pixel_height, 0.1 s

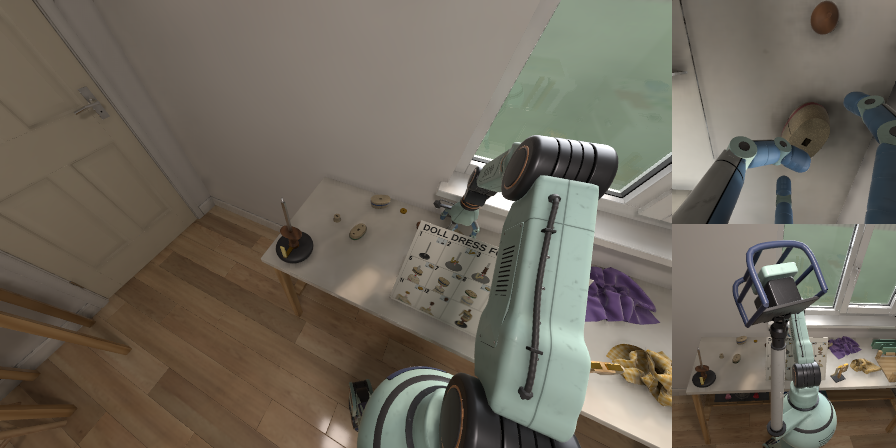R 437 708 515, -1 100 0, 80 1 61, 89, tips 0 16 120, 61 35 146, -61 35 146. Base. Camera 790, 0 79 61, 100 0 0

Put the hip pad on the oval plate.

R453231078500501499501t500500501i500500500m500500500 B500500500
